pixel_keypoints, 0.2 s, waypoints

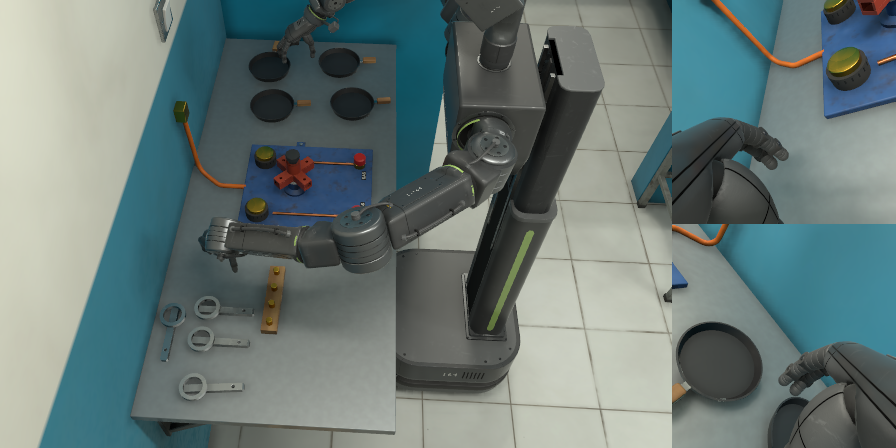R -107 -475 1791, 0 59 80, -98 16 -13, 68, tips 13 -1 105, 20 80 105, 5 80 105, -8 34 55, -18 33 50. L -247 70 1427, 4 64 77, 50 65 -57, 72, tips 13 4 104, 20 -81 105, 5 -82 105, -8 -33 55, -18 -33 50. Base. Camera 1279, 0 -59 -81

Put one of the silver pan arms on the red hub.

R460195500476246500447252500t500500500i500500500m500500500r500500500l500500500 L371524489394589496367555487t500500500i500500500l500500499 B500500500
